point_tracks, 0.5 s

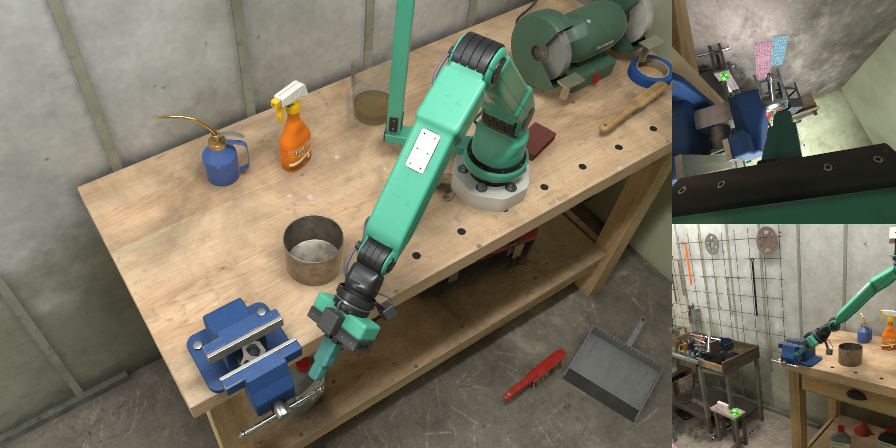R -30 246 1094, -44 89 15, 68 44 -59, 0. Camera 1119, 0 -62 -78
0: (348.9, 308.1, 1.076)
1: (312.9, 367.3, 1.100)
2: (320.9, 374.1, 1.088)

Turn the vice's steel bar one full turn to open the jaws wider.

0: (346.5, 320.0, 1.097)
1: (311.2, 378.0, 1.120)
2: (319.2, 384.8, 1.108)
